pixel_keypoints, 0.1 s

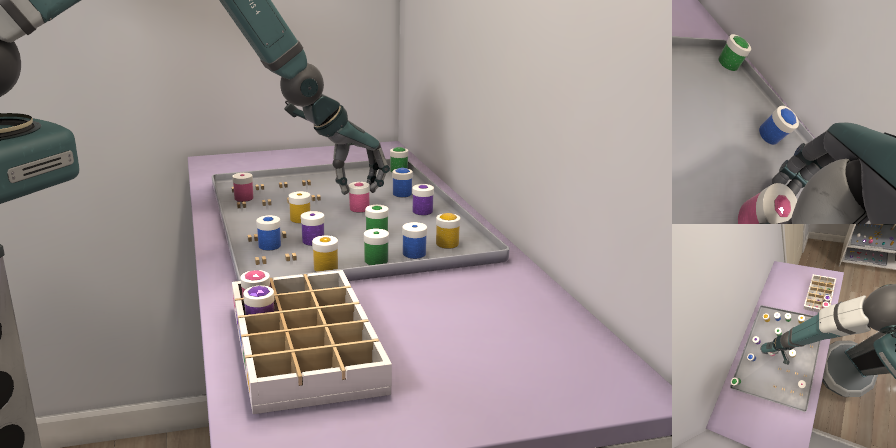R 43 -74 1418, 2 93 37, 92 -16 36, 36, tips 15 20 124, 21 70 126, 4 71 125. Base. Camera 504, -2 -93 -37

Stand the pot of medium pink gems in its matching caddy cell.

R520339494511433496530429492t500508498i500494498m500496499 B500500500
